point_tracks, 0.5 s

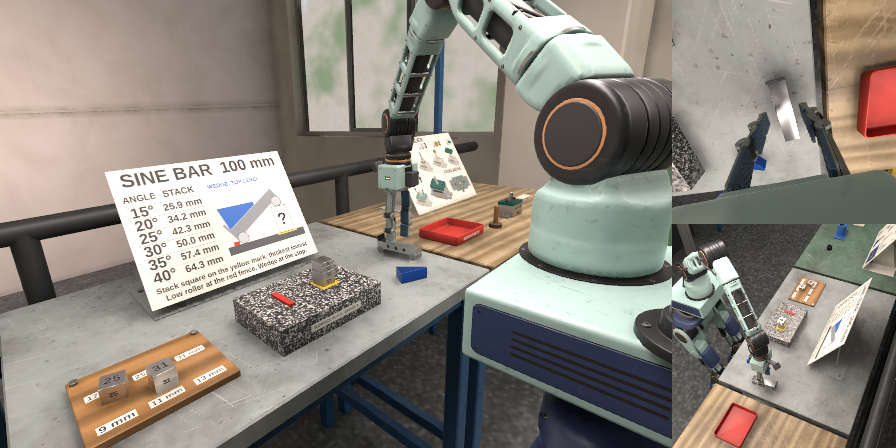R 164 22 989, 5 95 29, 67 -25 70, 54. Base. Camera 375, -5 -96 -28
0: (397.1, 186.6, 0.954)
1: (389.1, 235.1, 0.963)
2: (404.7, 227.7, 1.015)
base: (0.000, 0.000, 0.000)

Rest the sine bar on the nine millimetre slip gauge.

0: (397.2, 196.8, 0.962)
1: (389.2, 244.9, 0.971)
2: (404.7, 237.0, 1.023)
